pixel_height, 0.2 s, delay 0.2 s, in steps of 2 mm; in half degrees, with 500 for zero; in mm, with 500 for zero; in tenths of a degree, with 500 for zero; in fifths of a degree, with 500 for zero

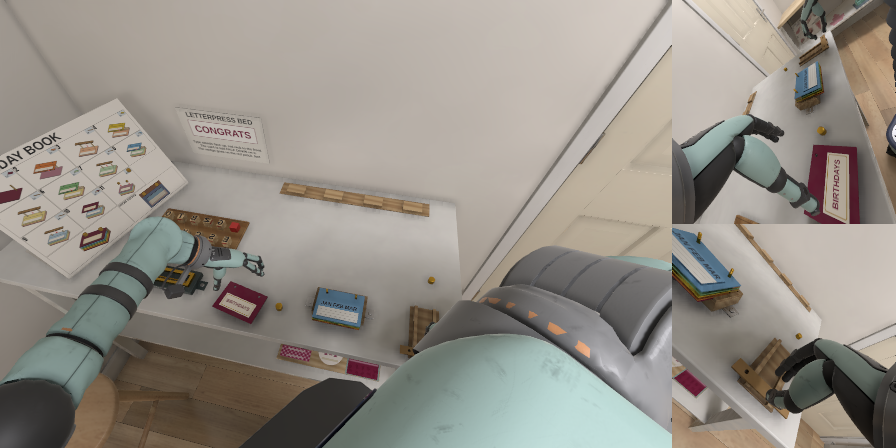R 205 649 207, 0 100 0, 20 0 98, 20, tips 13 23 104, 18 56 105, 4 57 105. L -209 596 340, 0 100 0, -91 0 -41, 81, tips 13 10 103, 18 -89 104, 3 -90 105. Base. Head -40 49. Camera 1500, 1 76 65, 100 -1 0

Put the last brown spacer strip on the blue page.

R425351416500500500502t500499500i500501500m500499500 B500500500 E500500
